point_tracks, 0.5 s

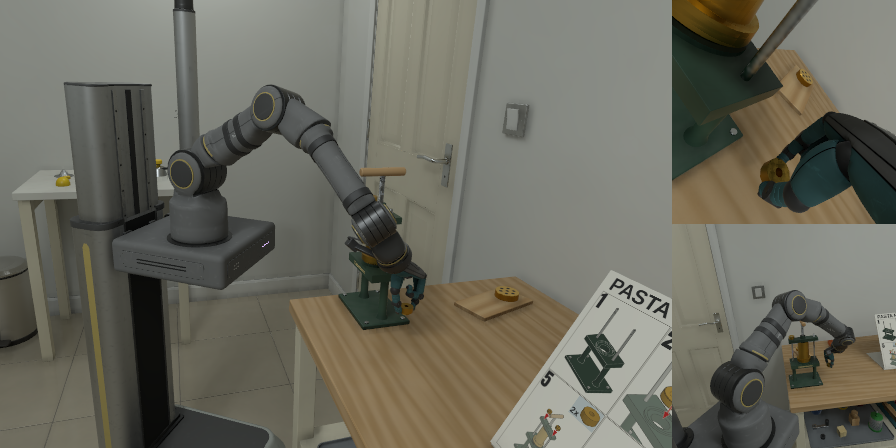R 140 163 939, -5 95 30, 85 -12 51, 12, tips 13 21 104, 12 55 105, 6 37 55. Base. Camera 503, 5 -95 -30
0: (411.4, 248.7, 0.903)
1: (399.2, 307.0, 0.931)
2: (411.7, 303.7, 0.947)
3: (0.013, 0.021, 0.104)
4: (0.012, 0.055, 0.105)
5: (0.006, 0.037, 0.055)
base: (0.000, 0.000, 0.000)

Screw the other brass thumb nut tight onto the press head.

0: (411.5, 175.6, 0.878)
1: (400.6, 236.9, 0.911)
2: (409.5, 236.1, 0.918)
3: (0.014, 0.038, 0.100)
4: (0.015, 0.038, 0.100)
5: (0.006, 0.038, 0.053)
